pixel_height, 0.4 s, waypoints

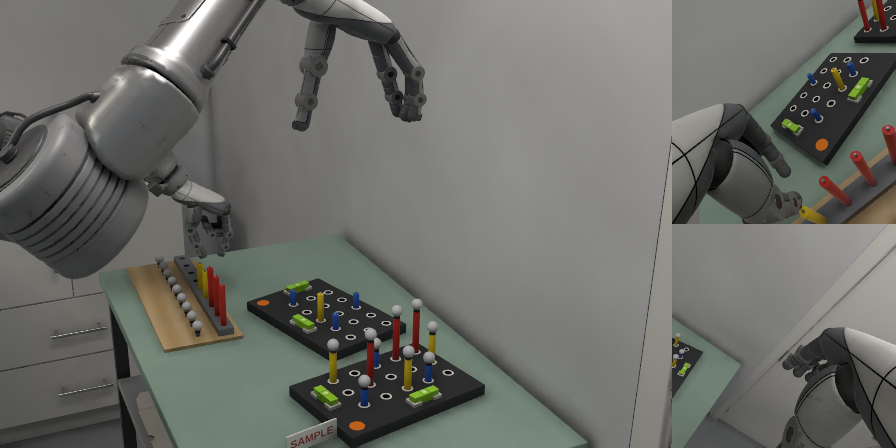R 17 227 940, 0 100 0, 92 0 40, 104, tips 9 -10 133, 25 112 135, 7 113 135, -11 113 131. L -245 666 1609, 1 100 0, -96 1 -28, 8, tips 16 -33 134, 16 -69 136, 7 -47 80, -11 -44 71. Base. Camera 792, 0 36 93, 100 0 0

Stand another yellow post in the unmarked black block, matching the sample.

R352112564500500500500 L204258104500500501499t500500500i500501500m500500500r500500499 B500500500
